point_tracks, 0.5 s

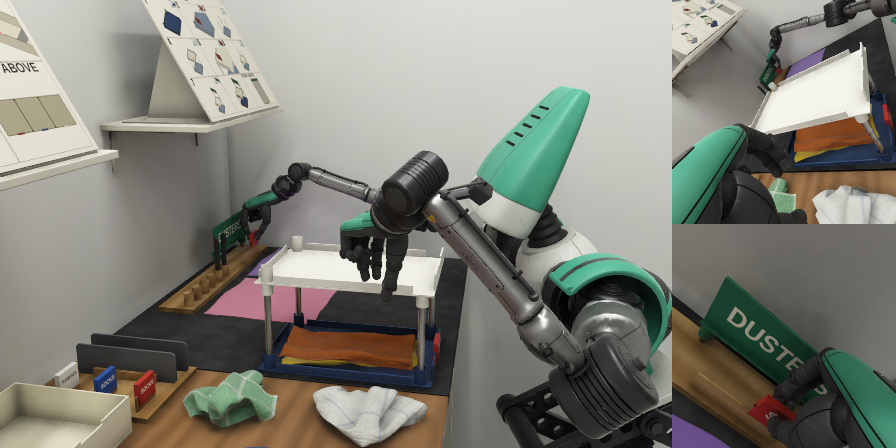R -227 30 1852, -15 95 27, -98 -18 12, 4, tips 15 36 124, 23 55 126, 7 54 125, -10 43 56, -22 42 51. L 60 81 952, -6 90 44, 32 43 -84, 41, tips 15 -19 125, 24 -74 126, 7 -75 125, -10 -40 66, -22 -39 59. Base. Camera 556, 0 -97 -25
0: (257.5, 191.9, 1.820)
1: (256.7, 234.7, 1.851)
2: (248.4, 233.1, 1.854)
3: (0.015, 0.036, 0.124)
4: (0.023, 0.055, 0.126)
5: (0.007, 0.054, 0.125)
6: (-0.010, 0.043, 0.056)
7: (-0.022, 0.042, 0.051)
10: (385.2, 203.0, 0.900)
11: (385.6, 291.4, 0.926)
12: (369.4, 269.7, 0.978)
13: (0.015, -0.019, 0.125)
14: (0.024, -0.074, 0.126)
15: (0.007, -0.075, 0.125)
16: (-0.010, -0.040, 0.066)
17: (-0.022, -0.039, 0.059)
base: (0.000, 0.000, 0.000)

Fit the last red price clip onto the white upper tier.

0: (257.2, 185.7, 1.815)
1: (255.7, 228.6, 1.847)
2: (248.7, 227.2, 1.849)
3: (0.017, 0.052, 0.118)
4: (0.022, 0.045, 0.122)
5: (0.006, 0.047, 0.121)
6: (-0.011, 0.042, 0.056)
7: (-0.021, 0.042, 0.051)
10: (385.4, 203.0, 0.900)
11: (385.7, 291.4, 0.926)
12: (369.5, 269.7, 0.978)
15: (0.007, -0.074, 0.125)
16: (-0.010, -0.040, 0.065)
17: (-0.021, -0.039, 0.058)
